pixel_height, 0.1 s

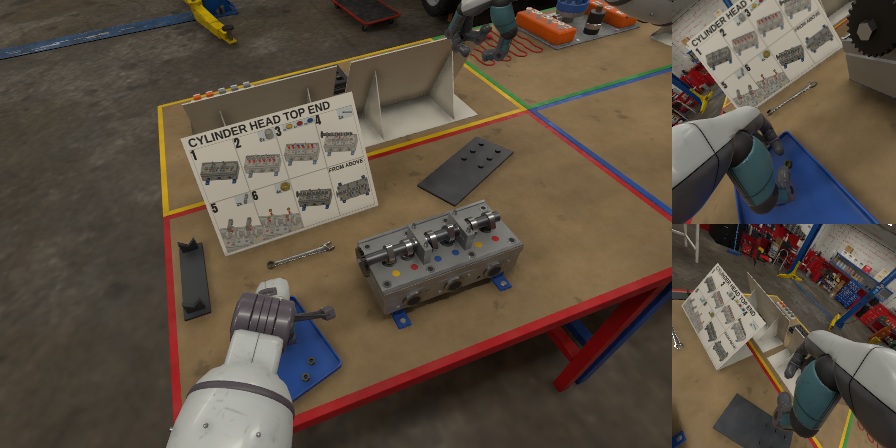R 256 387 799, 1 100 0, -74 1 67, 13, tips 24 35 134, 26 82 135, 9 55 92. L -172 737 401, 0 100 0, 32 0 -95, 11, tips 24 -36 133, 26 -80 135, 9 -54 93. Base. Camera 752, -7 73 68, 100 9 0

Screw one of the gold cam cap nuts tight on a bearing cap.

R475057364500500500501t500500500i500501500m500500500 L287324009500484500501t500500500i500500499m499500500 B500500500
